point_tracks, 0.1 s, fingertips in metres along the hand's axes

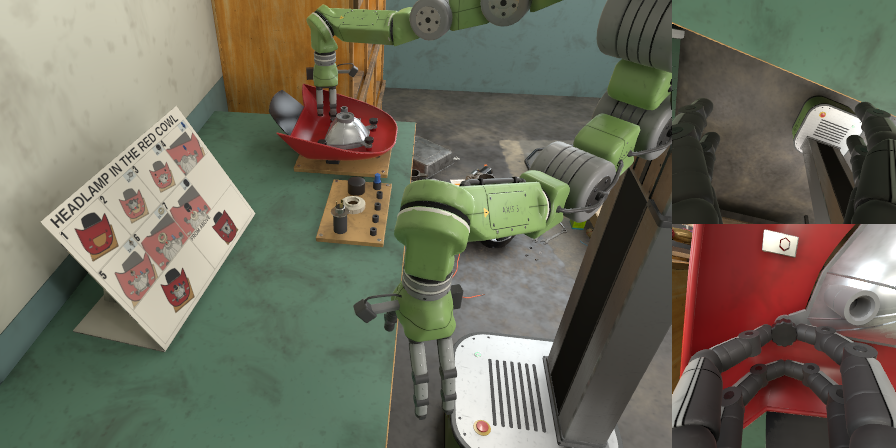R -27 -325 1524, 2 79 61, 4 61 -79, 17, tips 19 -16 146, 18 17 146, -18 5 141, -18 -4 141. L 113 193 735, 2 79 61, -20 -60 78, 126, tips 18 74 147, 18 -74 147, -18 -74 147, -18 74 147. Base. Camera 730, -2 -79 -61
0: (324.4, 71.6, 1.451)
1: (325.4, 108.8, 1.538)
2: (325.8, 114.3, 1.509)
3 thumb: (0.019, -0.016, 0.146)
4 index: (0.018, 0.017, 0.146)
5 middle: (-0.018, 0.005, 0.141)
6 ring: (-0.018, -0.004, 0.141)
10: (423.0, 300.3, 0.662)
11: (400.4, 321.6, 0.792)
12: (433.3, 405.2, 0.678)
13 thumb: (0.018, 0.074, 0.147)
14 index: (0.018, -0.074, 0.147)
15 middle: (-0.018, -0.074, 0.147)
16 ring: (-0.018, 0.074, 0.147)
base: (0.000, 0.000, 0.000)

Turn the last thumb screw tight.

0: (324.5, 70.7, 1.453)
1: (326.4, 109.0, 1.535)
2: (324.9, 112.2, 1.518)
3 thumb: (0.019, 0.029, 0.111)
4 index: (0.018, -0.040, 0.092)
5 middle: (-0.018, -0.040, 0.097)
6 ring: (-0.018, 0.040, 0.097)
10: (423.2, 300.7, 0.661)
11: (400.6, 321.7, 0.792)
12: (433.5, 405.5, 0.678)
